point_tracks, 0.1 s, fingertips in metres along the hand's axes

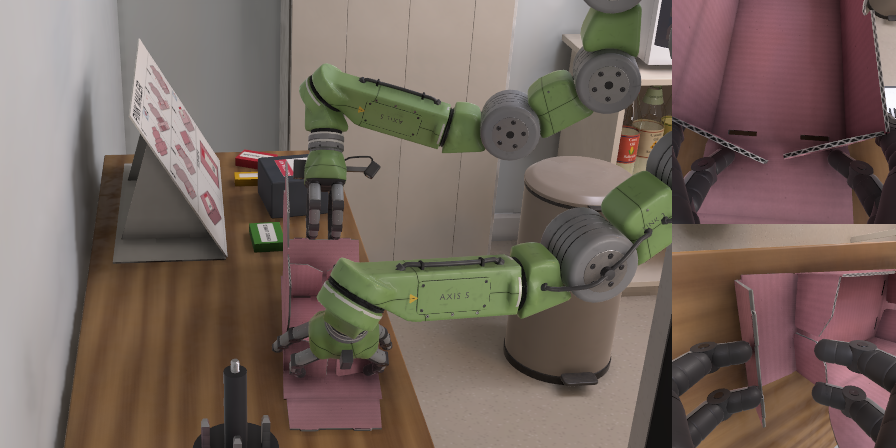R -21 29 1731, -3 99 -13, 7 -13 -99, 43, tips 19 -30 131, 18 29 131, -18 29 131, -18 -25 128. L -1 190 1499, -10 42 90, 99 -1 12, 126, tips 19 75 146, 18 -81 144, -18 -50 147, -18 46 146. Base. Camera 866, 3 -89 -45
0: (324.4, 168.6, 1.747)
1: (321.2, 242.7, 1.763)
2: (323.5, 238.4, 1.700)
3 thumb: (0.019, -0.030, 0.131)
4 index: (0.018, 0.029, 0.131)
5 middle: (-0.018, 0.029, 0.131)
6 ring: (-0.018, -0.025, 0.128)
10: (343.6, 329.0, 1.390)
11: (385.2, 355.5, 1.507)
12: (283.0, 358.0, 1.490)
13 thumb: (0.019, 0.075, 0.146)
14 index: (0.018, -0.081, 0.144)
15 middle: (-0.018, -0.050, 0.147)
16 ring: (-0.018, 0.046, 0.146)
base: (0.000, 0.000, 0.000)

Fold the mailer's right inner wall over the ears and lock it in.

0: (325.5, 174.9, 1.748)
1: (322.3, 248.4, 1.769)
2: (324.5, 246.1, 1.708)
3 thumb: (0.018, -0.032, 0.131)
4 index: (0.018, 0.023, 0.131)
5 middle: (-0.018, 0.024, 0.131)
6 ring: (-0.018, -0.023, 0.131)
10: (346.5, 338.0, 1.399)
11: (387.9, 362.9, 1.516)
12: (287.0, 365.8, 1.500)
13 thumb: (0.019, 0.074, 0.146)
14 index: (0.018, -0.072, 0.147)
15 middle: (-0.018, -0.045, 0.148)
16 ring: (-0.018, 0.048, 0.147)
